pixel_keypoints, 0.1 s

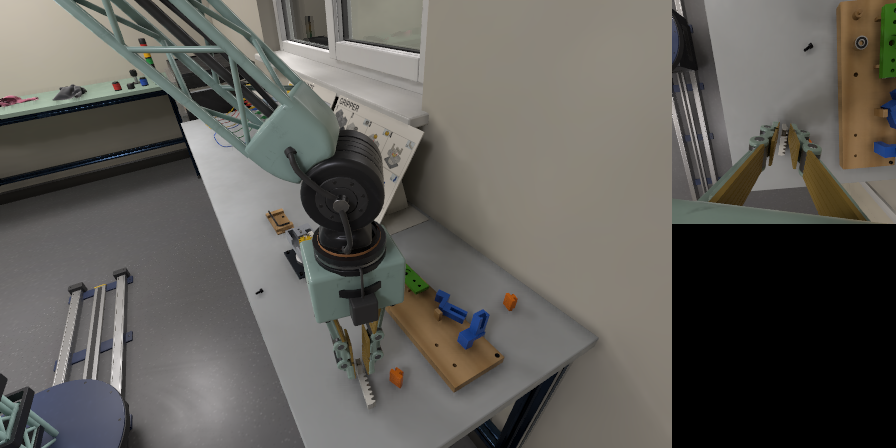R 38 227 555, 8 81 58, 97 -20 14, 19. Base. Camera 557, -8 -81 -58

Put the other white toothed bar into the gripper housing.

R518631500516704502527699497 B500500500
